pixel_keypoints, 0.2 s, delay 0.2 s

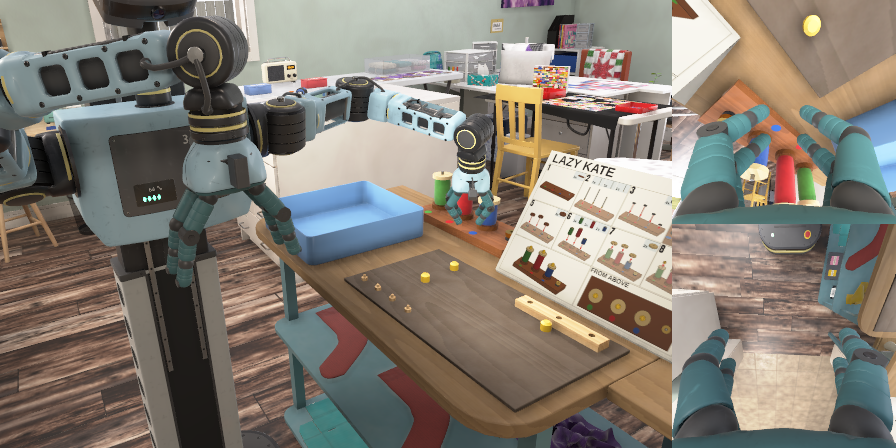R -116 33 614, 4 93 37, 85 -23 48, 112, tips 19 -66 131, 19 66 131, -19 66 131, -19 -66 131. L 319 -21 1286, 10 80 60, -98 -2 20, 30, tips 18 24 130, 19 -23 131, -19 -23 131, -19 23 131. Base. Camera 1408, -5 -93 -37

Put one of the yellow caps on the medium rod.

R386389500342565500450521500 L620465456605522468631523467t500499501i500499501m500499501r500501501 B500500500
